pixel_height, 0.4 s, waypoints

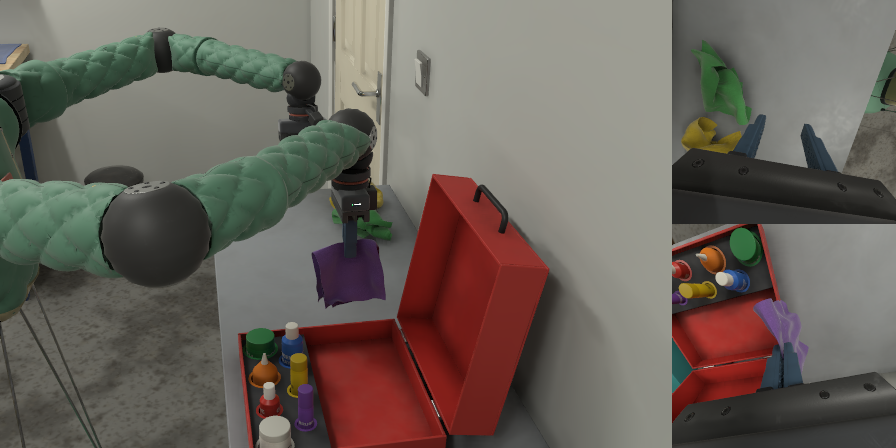R 29 636 1178, 1 100 -6, -17 6 98, 3. L -68 679 1642, 3 98 -17, -99 0 -17, 50. Base. Camera 831, 0 45 90, 100 -1 0

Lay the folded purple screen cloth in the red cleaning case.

R369299191488500498501 L304170153 B500500500
